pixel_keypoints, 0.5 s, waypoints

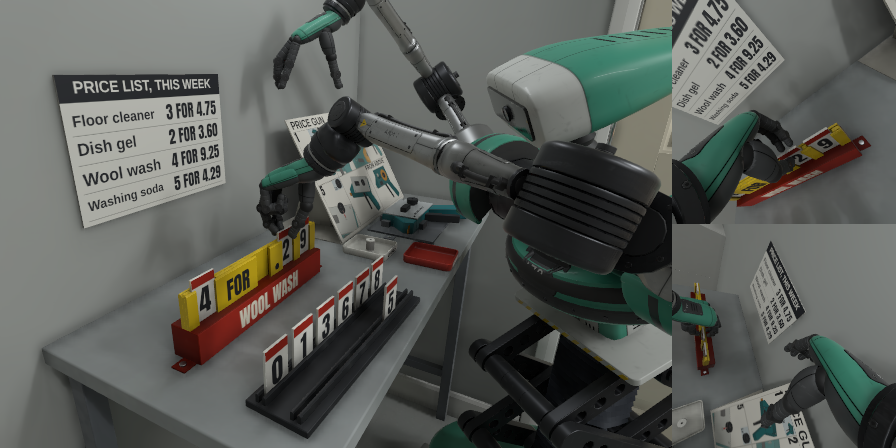R -51 -283 847, -2 94 35, -95 9 -29, 96, tips 15 -12 123, 21 106 124, 4 106 125, -13 107 122, -28 104 102. L -86 7 720, -13 94 32, 90 25 -35, 15, tips 15 -32 124, 24 -62 126, 6 -61 125, -10 -40 62, -21 -40 55. Base. Camera 1178, 2 -94 -35

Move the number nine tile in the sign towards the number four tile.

R474190500 L463374522468481524449473528t500500500i499500500m500500500r500500504l501501503 B500500500
